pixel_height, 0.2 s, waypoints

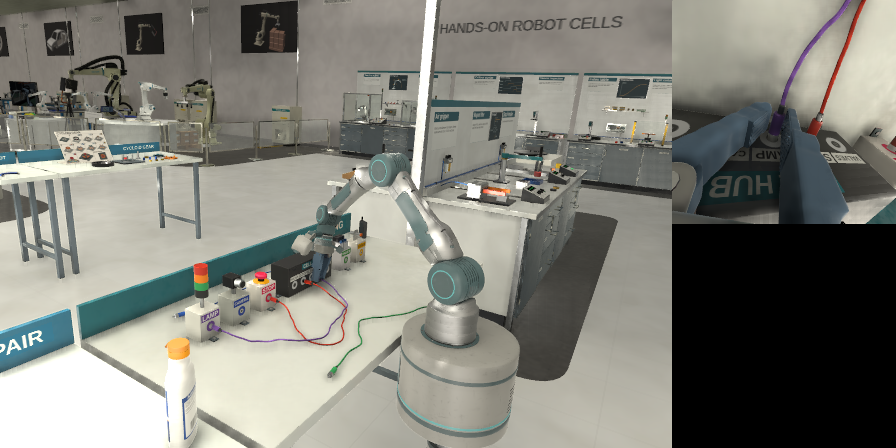R -48 691 1676, -16 97 -19, -53 -24 -81, 17. Base. Camera 736, 1 27 96, 100 -4 0

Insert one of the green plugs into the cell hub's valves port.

R317273064499501499500 B500501500
